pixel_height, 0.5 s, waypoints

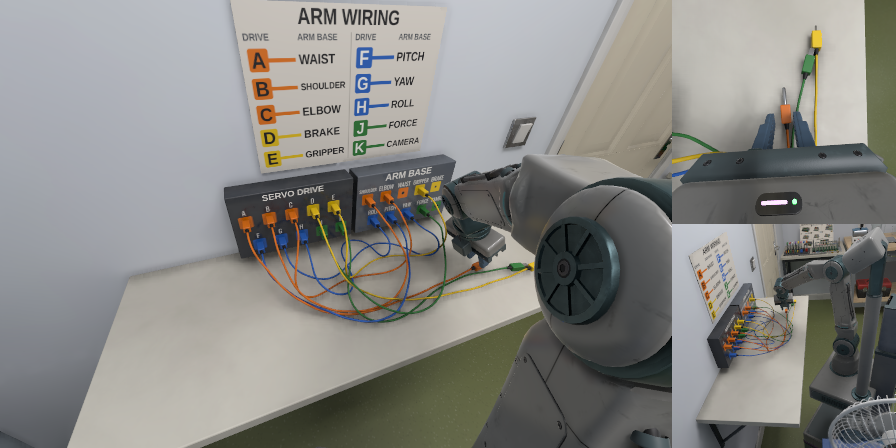R 333 427 459, 44 87 21, 44 0 -90, 26. Base. Head 6 36. Camera 464, 0 58 81, 100 0 0

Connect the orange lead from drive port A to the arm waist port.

R476261021500500500500 B500500500
